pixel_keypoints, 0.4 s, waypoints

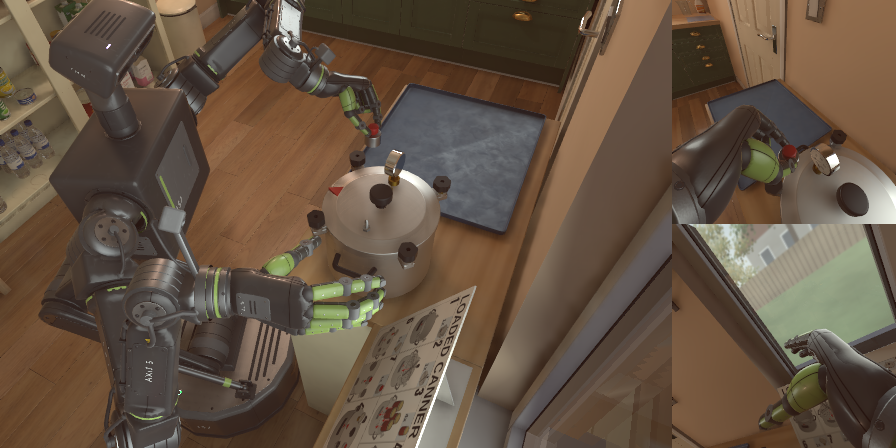R 8 48 595, 77 -33 55, 64 41 -65, 96, tips 15 -12 123, 21 106 124, 4 106 125, -13 107 122, -28 104 102. L 72 -198 971, 47 82 33, -69 57 -44, 8, tips 16 -30 124, 15 -61 125, 6 -45 63, -10 -42 56, -22 -41 51. Base. Camera 898, -4 -64 -77

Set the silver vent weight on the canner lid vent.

R423617501477526501538592501i500500500m500500500r500500500 L504297370526396371535389367t502480494i504519493m500500500r500500500l501501501 B500500500
